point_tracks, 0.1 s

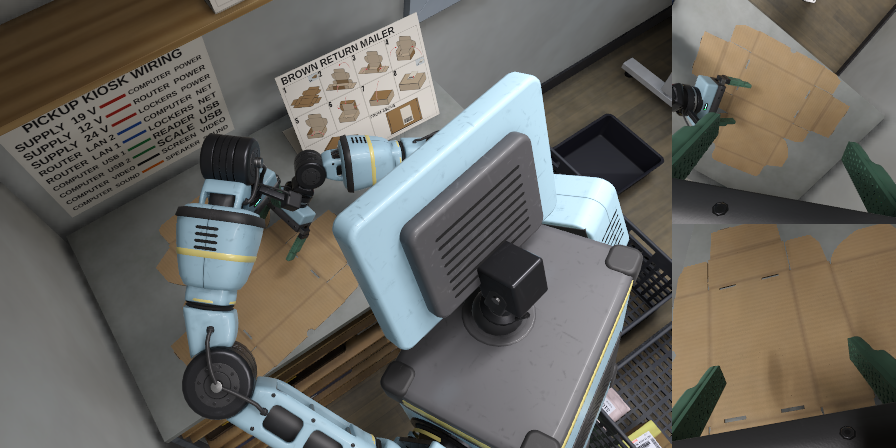R -148 38 1375, -43 77 46, -69 -61 38, 110. L -138 6 999, 6 47 88, -53 76 -37, 110. Base. Camera 2134, -6 -47 -88
0: (293.2, 199.4, 1.319)
1: (291.5, 256.0, 1.350)
2: (256.3, 222.5, 1.400)
10: (242.3, 190.6, 0.894)
11: (234.1, 255.2, 0.975)
12: (277.3, 198.5, 1.023)
base: (0.000, 0.000, 0.000)

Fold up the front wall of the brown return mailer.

0: (291.9, 201.5, 1.318)
1: (290.5, 257.8, 1.351)
2: (255.6, 223.9, 1.401)
10: (242.6, 190.3, 0.892)
11: (234.3, 254.9, 0.974)
12: (277.5, 198.2, 1.022)
